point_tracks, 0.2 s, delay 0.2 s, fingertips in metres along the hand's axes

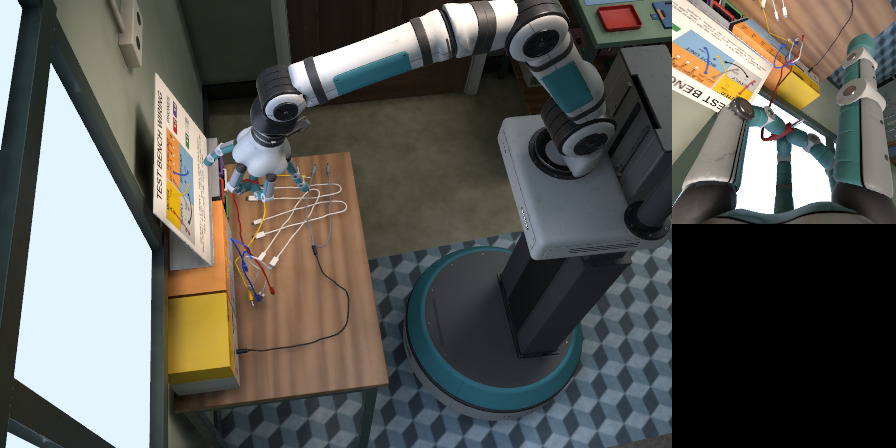R -160 -72 1242, -29 54 79, -14 80 -59, 7, tips 0 -12 132, 99 -32 141, 7 8 132, -7 9 132, -89 -29 146. Base. Camera 2360, 0 -50 -87
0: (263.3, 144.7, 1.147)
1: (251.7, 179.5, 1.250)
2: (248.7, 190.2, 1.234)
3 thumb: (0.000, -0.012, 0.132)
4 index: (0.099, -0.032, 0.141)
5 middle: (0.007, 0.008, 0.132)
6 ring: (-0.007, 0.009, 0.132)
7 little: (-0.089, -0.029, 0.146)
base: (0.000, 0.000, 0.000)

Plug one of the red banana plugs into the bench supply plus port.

0: (263.4, 144.7, 1.147)
1: (251.4, 180.8, 1.248)
2: (249.1, 188.8, 1.236)
3 thumb: (-0.001, -0.001, 0.124)
4 index: (0.100, -0.032, 0.140)
5 middle: (0.004, -0.002, 0.125)
6 ring: (-0.002, -0.002, 0.122)
